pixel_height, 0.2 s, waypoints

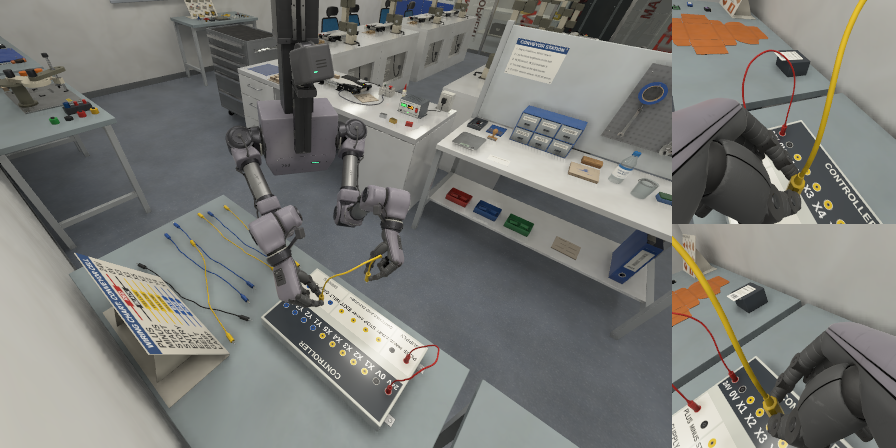R -3 683 440, 71 71 5, -8 14 -99, 0, tips 13 36 124, 22 59 126, 5 44 66, -12 42 59, -27 39 53. L 143 682 524, -62 71 -34, -60 -14 79, 1, tips 13 -35 124, 21 -58 126, 5 -44 66, -12 -42 59, -28 -39 53. Base. Camera 936, 4 68 73, 100 -6 0

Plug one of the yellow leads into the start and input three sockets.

R325310216500500501501t501506498i500493497m500501499r500500499l500500500 L374288218500488500499t501493497i499508497m500499499r500499500l500500500 B500500500
